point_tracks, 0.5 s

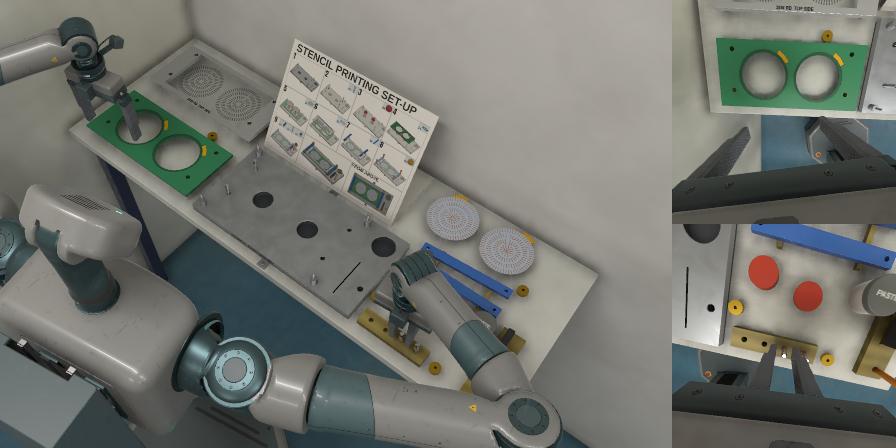R 140 238 1407, -1 57 82, 84 45 -31, 28. L -540 -241 1591, 0 56 83, 89 38 -26, 128. Base. Camera 1339, 0 -56 -83
0: (406.0, 308.2, 1.308)
1: (391.0, 328.4, 1.414)
2: (410.3, 339.7, 1.399)
10: (97.3, 86.8, 1.492)
11: (136.7, 133.9, 1.572)
12: (87.8, 113.0, 1.610)
base: (0.000, 0.000, 0.000)

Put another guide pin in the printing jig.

0: (406.0, 308.6, 1.308)
1: (396.6, 332.0, 1.410)
2: (404.7, 336.8, 1.404)
10: (97.4, 86.9, 1.492)
11: (136.7, 134.0, 1.572)
12: (87.9, 113.1, 1.611)
